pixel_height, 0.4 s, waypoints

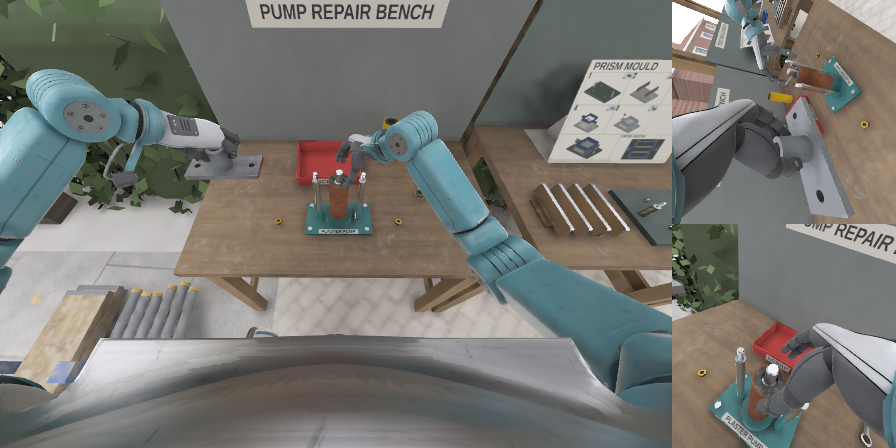R 20 425 428, -42 91 -7, -16 0 99, 80, tips 15 -1 124, 21 94 125, 4 94 125. L -261 341 392, -17 87 47, -94 0 -34, 33, tips 16 -23 124, 22 -71 125, 5 -71 126. Base. Head 0 58. Camera 651, 0 85 53, 100 0 0

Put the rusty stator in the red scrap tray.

R339183179500500500501t500500500i500500500m500500500 L217154312500500500485t500481495i500511497m500508498 B500500500
